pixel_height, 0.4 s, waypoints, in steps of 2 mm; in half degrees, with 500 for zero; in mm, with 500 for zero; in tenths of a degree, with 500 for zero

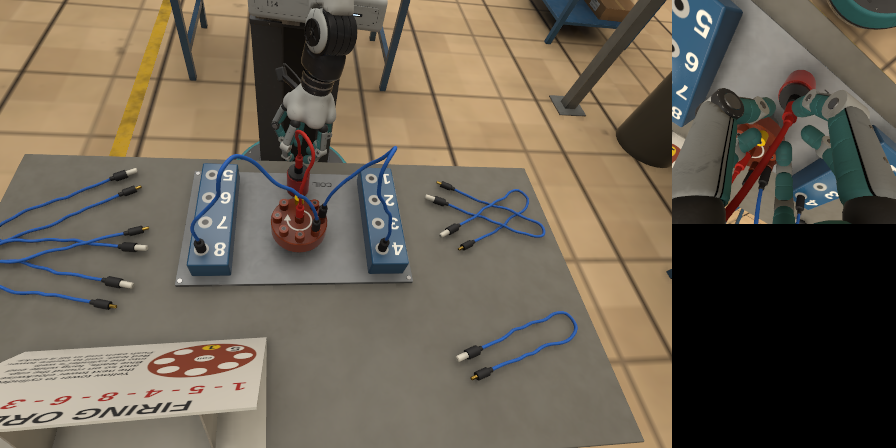R -11 588 563, -17 98 -13, 96 14 -24, 39, tips 0 -27 147, 25 -8 146, 15 22 147, -17 23 146, -31 -10 144. Base. Camera 1537, 10 84 54, 99 -12 0

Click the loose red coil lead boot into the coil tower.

R298145478500500500499t500500500i501500500m500500500r501499500l501500502 B500500500
